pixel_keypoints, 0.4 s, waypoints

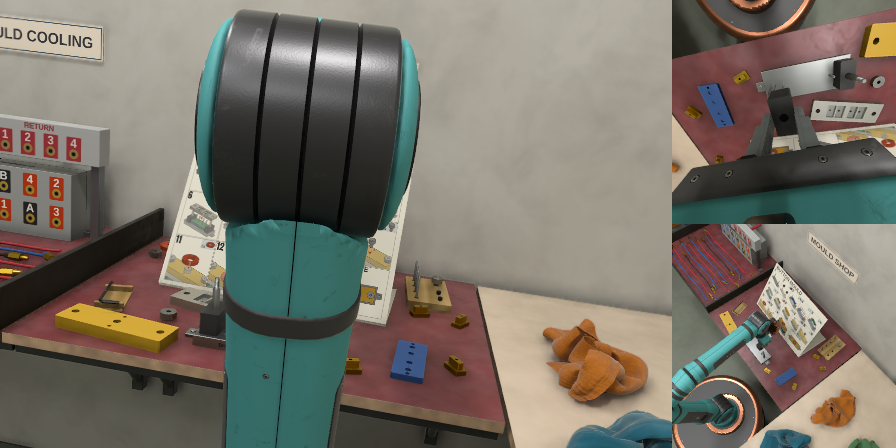R -48 45 947, -12 96 25, -99 -14 7, 29. Base. Camera 444, 11 -96 -24

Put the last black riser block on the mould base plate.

R489443487494558487468553488
